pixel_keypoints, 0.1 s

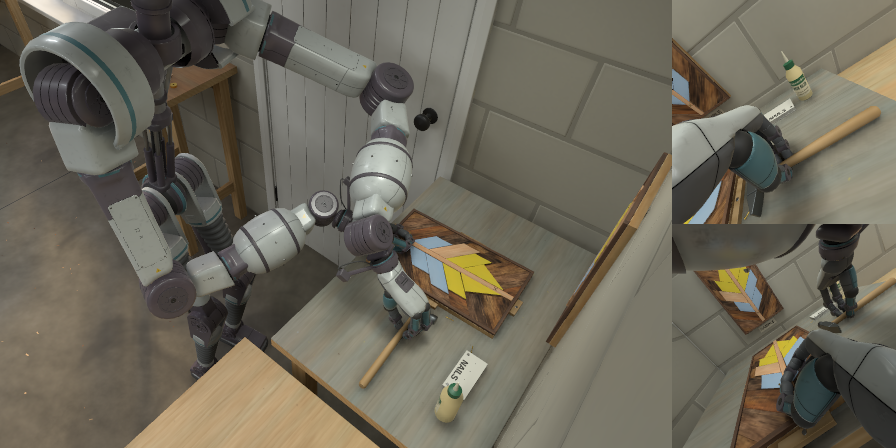R 201 37 1358, 86 9 50, 33 64 -69, 0, tips 24 51 133, 28 65 136, 9 55 81. L 161 243 1174, 4 72 69, -80 -39 46, 7, tips 21 -45 153, 33 -73 154, 7 -72 154. Base. Camera 1897, 3 -69 -73

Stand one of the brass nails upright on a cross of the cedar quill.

R536513500570515500573522500t500503499i501496498m500500500 L570600494564645493570651496t505466485i498516494m500517492 B500500500
